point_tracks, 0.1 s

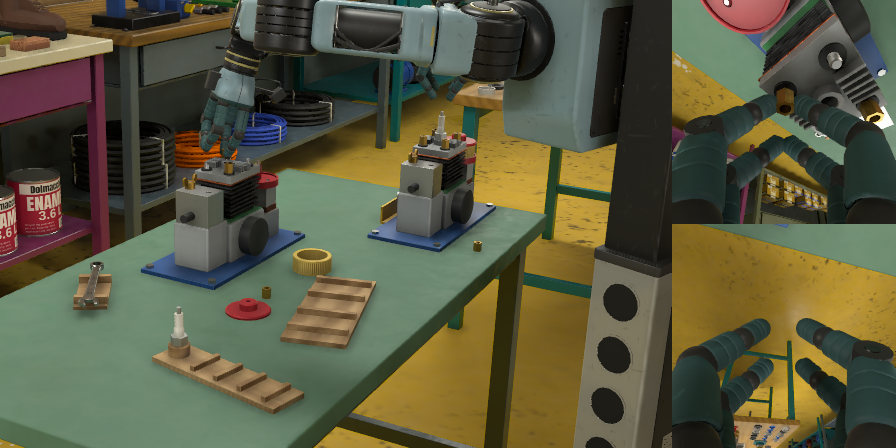R 218 -275 2176, 4 81 58, -97 -10 21, 19, tips 19 -18 131, 19 17 131, -19 17 131, -19 -17 131. L -204 -133 1820, -31 93 21, 34 31 -89, 8, tips 19 13 130, 19 -11 131, -19 -6 129, -19 6 128. Base. Camera 648, 3 -95 -32
0: (442.9, 34.6, 2.107)
1: (451.1, 89.2, 2.172)
2: (432.3, 87.8, 2.180)
3: (0.019, -0.018, 0.131)
4: (0.019, 0.017, 0.131)
5: (-0.019, 0.017, 0.131)
6: (-0.019, -0.017, 0.131)
10: (235.9, 78.2, 1.795)
11: (217.7, 147.4, 1.808)
12: (213.7, 143.4, 1.833)
13: (0.019, 0.013, 0.130)
14: (0.019, -0.011, 0.131)
15: (-0.019, -0.006, 0.129)
16: (-0.019, 0.006, 0.128)
base: (0.000, 0.000, 0.000)

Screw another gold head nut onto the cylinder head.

0: (442.9, 34.6, 2.107)
1: (451.1, 89.2, 2.172)
2: (432.4, 87.8, 2.180)
10: (235.6, 77.4, 1.795)
11: (217.0, 146.2, 1.811)
12: (214.1, 143.3, 1.829)
13: (0.019, 0.009, 0.129)
14: (0.019, -0.005, 0.129)
15: (-0.019, -0.003, 0.128)
16: (-0.019, 0.003, 0.127)
